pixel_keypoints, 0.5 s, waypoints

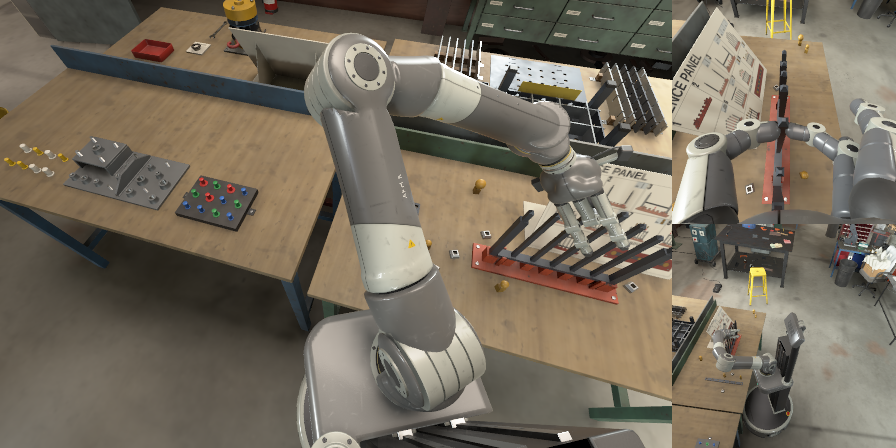R 585 -31 686, 75 53 40, -29 80 -53, 5, tips 0 -17 157, 30 94 176, 0 12 159, -30 95 176. Base. Head -10 58. Camera 889, 0 -53 -85

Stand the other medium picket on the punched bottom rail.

R731436513753478510754487516t500513492i500501500m500478485r500501499 B500500500
